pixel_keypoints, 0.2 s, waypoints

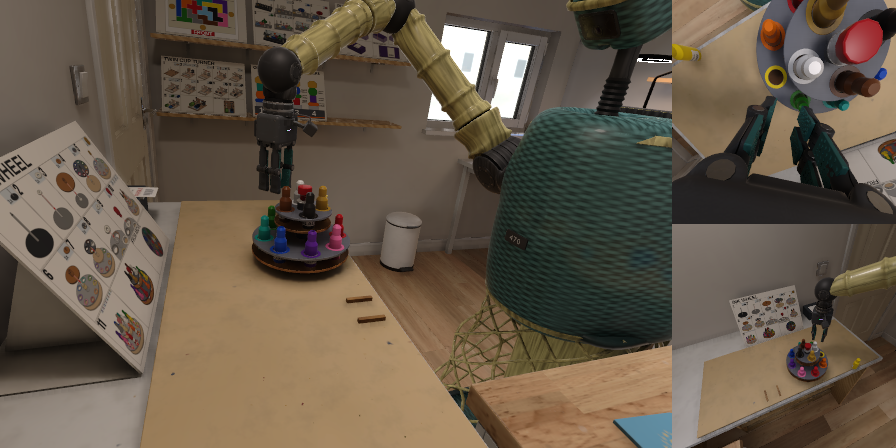R -135 -94 844, -10 92 38, -42 31 -85, 31. Camera 1282, 9 -92 -38

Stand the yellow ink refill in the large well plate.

R455350552460425549444431550
